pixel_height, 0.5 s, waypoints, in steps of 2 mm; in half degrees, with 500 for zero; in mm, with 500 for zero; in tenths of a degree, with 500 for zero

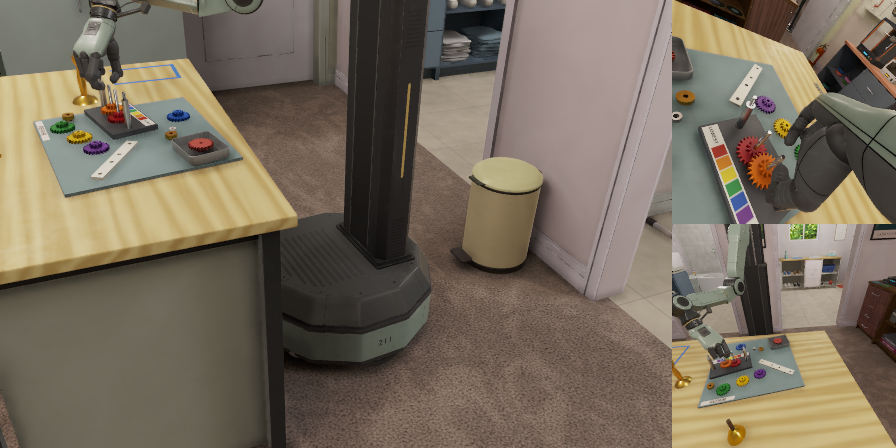R -566 577 1585, 6 100 -2, -30 0 -96, 19, tips 22 29 129, 23 82 131, 8 52 82, -14 50 72. Base. Camera 1418, 1 52 85, 100 -2 0

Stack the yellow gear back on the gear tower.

R084097419500506499503t500499500i500503499m500500507r500499507 B500500500
